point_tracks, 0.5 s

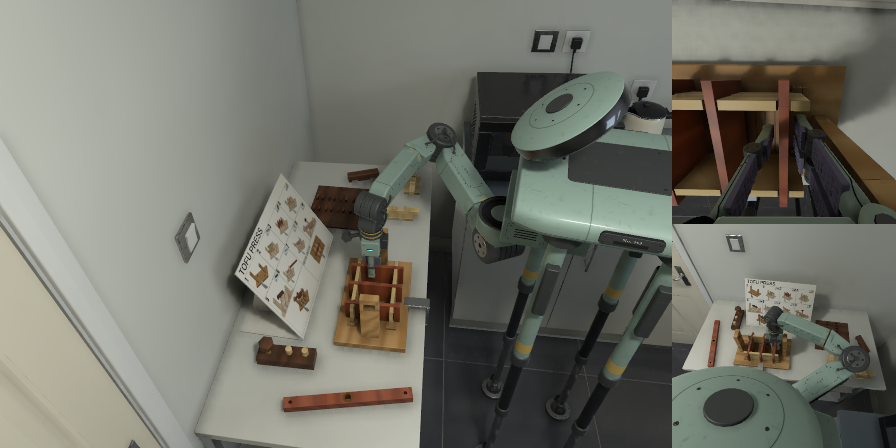R 109 132 1515, 7 73 68, 16 -68 71, 25. Base. Camera 1227, -7 -72 -69
0: (370.6, 238.6, 1.433)
1: (370.5, 272.6, 1.499)
2: (372.2, 261.4, 1.531)
base: (0.000, 0.000, 0.000)

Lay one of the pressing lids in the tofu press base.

0: (362.6, 228.2, 1.405)
1: (362.5, 265.5, 1.465)
2: (365.0, 250.0, 1.509)
